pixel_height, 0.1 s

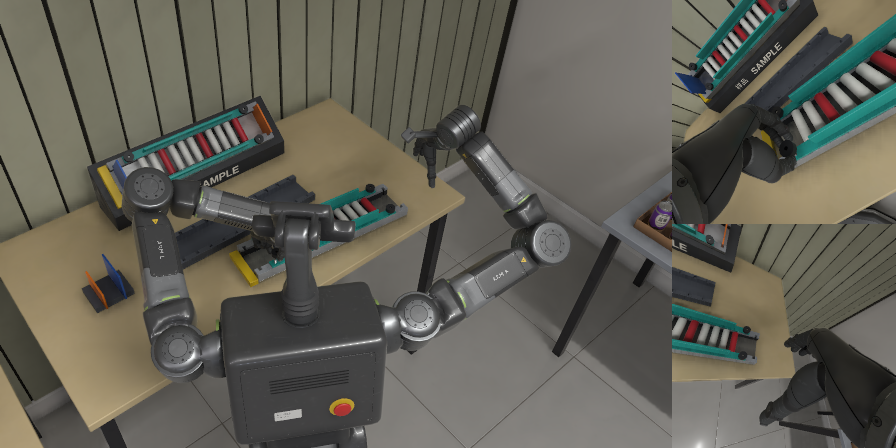R 248 993 1180, 0 100 0, -19 0 98, 96, tips 15 -12 123, 21 106 124, 4 106 125, -13 107 122, -28 104 102. L -110 1184 1062, 1 100 0, 55 -1 -84, 18, tips 15 -30 124, 24 -64 125, 6 -63 125, -10 -42 56, -22 -41 51. Base. Camera 1260, 2 71 70, 100 -3 0

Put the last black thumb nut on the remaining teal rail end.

R424166267500500500500t500500500 L274253074500500500485t502481494i498510497m499508496r500500500l500500500
